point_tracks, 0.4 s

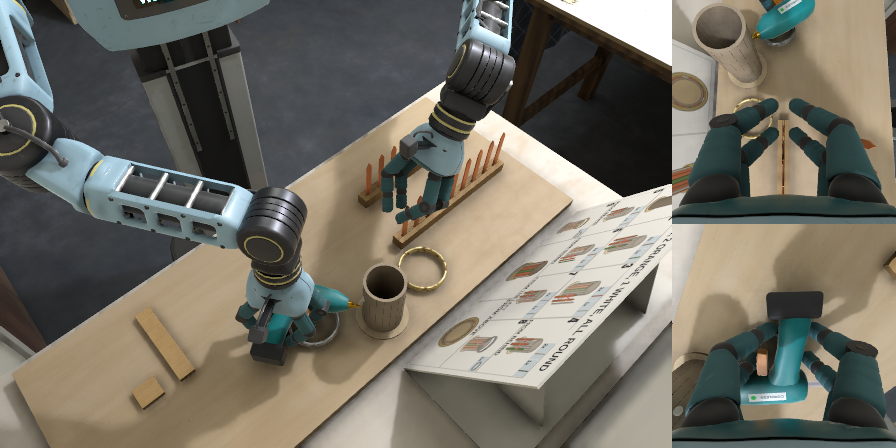R -74 145 776, -1 65 76, -97 -19 15, 29, tips 19 -15 130, 19 31 131, -19 28 131, -19 -34 131. L 100 -24 811, -39 78 49, -65 -61 45, 10, tips 19 13 131, 19 -14 131, -19 -14 131, -19 13 131. Base. Camera 777, -3 -57 -82
0: (277.7, 276.5, 0.685)
1: (299.9, 328.3, 0.773)
2: (266.9, 320.7, 0.780)
3: (0.019, -0.015, 0.130)
4: (0.019, 0.031, 0.131)
5: (-0.019, 0.028, 0.131)
6: (-0.019, -0.034, 0.131)
10: (440.8, 137.9, 0.752)
11: (394.8, 200.8, 0.818)
12: (409.1, 212.8, 0.804)
13: (0.019, 0.013, 0.131)
14: (0.019, -0.014, 0.131)
15: (-0.019, -0.014, 0.131)
16: (-0.019, 0.013, 0.131)
base: (0.000, 0.000, 0.000)

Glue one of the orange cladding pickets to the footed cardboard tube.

0: (278.4, 276.1, 0.685)
1: (295.0, 326.6, 0.774)
2: (272.8, 321.5, 0.779)
3: (0.018, -0.003, 0.126)
4: (0.019, 0.014, 0.127)
5: (-0.019, 0.010, 0.126)
6: (-0.019, -0.018, 0.128)
10: (440.9, 137.8, 0.751)
11: (397.2, 202.8, 0.815)
12: (406.7, 210.8, 0.806)
13: (0.019, 0.004, 0.131)
14: (0.019, -0.005, 0.131)
15: (-0.019, -0.005, 0.131)
16: (-0.019, 0.005, 0.131)
